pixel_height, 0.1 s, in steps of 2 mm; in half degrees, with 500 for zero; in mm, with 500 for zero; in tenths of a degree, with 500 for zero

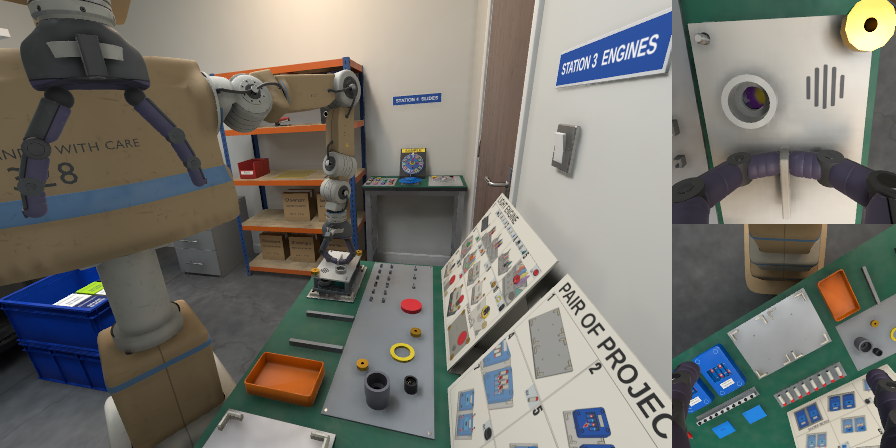R -227 59 319, 0 100 0, 75 0 66, 126, tips 0 -74 146, 0 74 147. L -21 443 850, -2 100 0, -96 -2 27, 0, tips 0 9 130, 0 -8 131. Base. Camera 1287, -2 34 94, 100 7 0

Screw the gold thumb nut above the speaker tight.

R126186614500500500500 L338262424499500497499t500485489i500524482 B500500500
